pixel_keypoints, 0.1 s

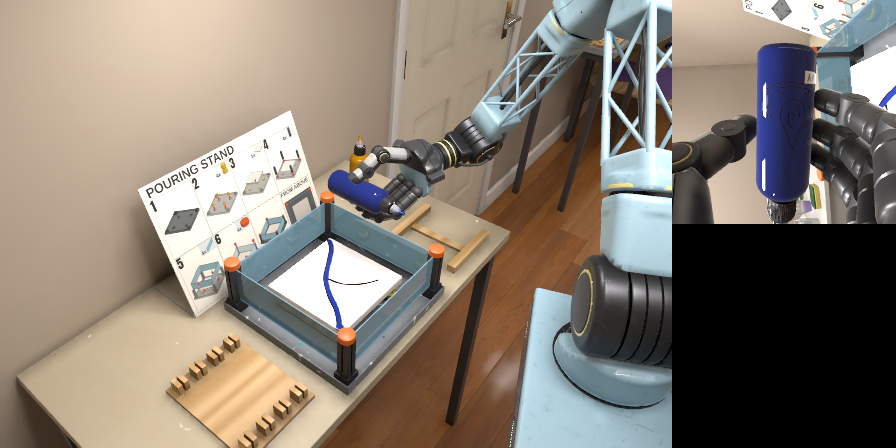R 54 -66 1128, -88 40 -24, 18 76 62, 47, tips 0 -36 176, 30 34 178, 0 34 178, -30 33 178. Base. Camera 897, 0 -78 -62

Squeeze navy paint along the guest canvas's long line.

R582395532530411546537445526t500506498i500495499m500496499r500498500 B500500500
